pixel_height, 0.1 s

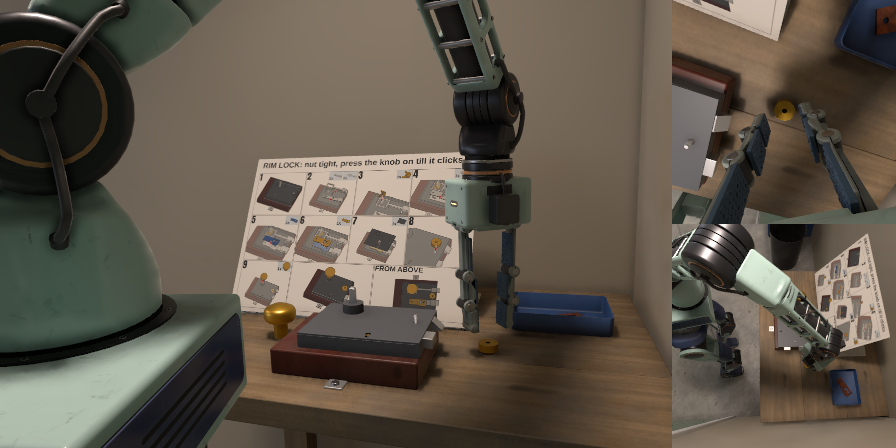R 193 246 698, 0 100 0, 97 0 25, 37. Base. Camera 304, -1 16 99, 100 5 0

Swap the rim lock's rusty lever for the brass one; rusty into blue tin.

R487319047500499499500 B500500500
